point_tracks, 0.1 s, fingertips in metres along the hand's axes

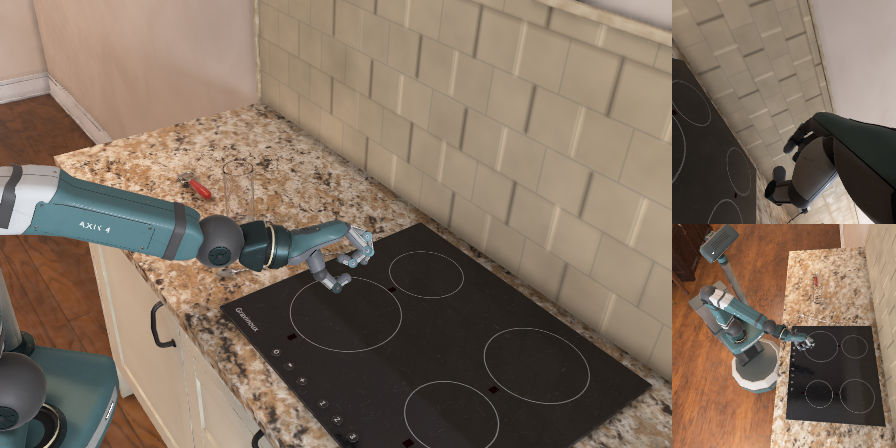R 38 78 1094, 65 67 36, 69 -72 9, 13, tips 17 27 106, 18 66 107, 6 44 73. Camera 879, 3 -82 -57
0: (308.7, 221.8, 1.051)
1: (352.2, 280.6, 1.093)
2: (366.7, 265.3, 1.096)
3 thumb: (0.017, 0.027, 0.106)
4 index: (0.018, 0.066, 0.107)
5 middle: (0.006, 0.044, 0.073)

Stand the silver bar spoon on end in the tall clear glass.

0: (290.9, 224.7, 1.093)
1: (341.2, 275.8, 1.132)
2: (353.5, 258.0, 1.136)
3 thumb: (0.017, 0.025, 0.106)
4 index: (0.017, 0.068, 0.108)
5 middle: (0.006, 0.044, 0.074)
